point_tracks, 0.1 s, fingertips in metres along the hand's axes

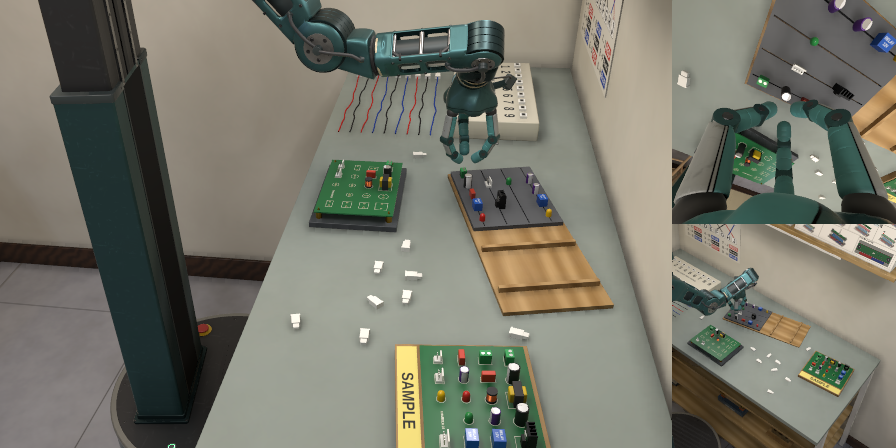R 244 -133 1329, 4 84 55, 2 55 -84, 19, tips 0 -18 152, 15 9 153, -15 9 153. Base. Camera 715, -4 -84 -55
0: (469.8, 91.9, 1.263)
1: (463.6, 147.1, 1.345)
2: (467.3, 156.9, 1.312)
3 thumb: (0.000, -0.018, 0.152)
4 index: (0.015, 0.009, 0.153)
5 middle: (-0.015, 0.009, 0.153)
base: (0.000, 0.000, 0.000)

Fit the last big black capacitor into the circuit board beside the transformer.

0: (472.9, 102.7, 1.274)
1: (466.0, 156.8, 1.357)
2: (470.5, 166.8, 1.323)
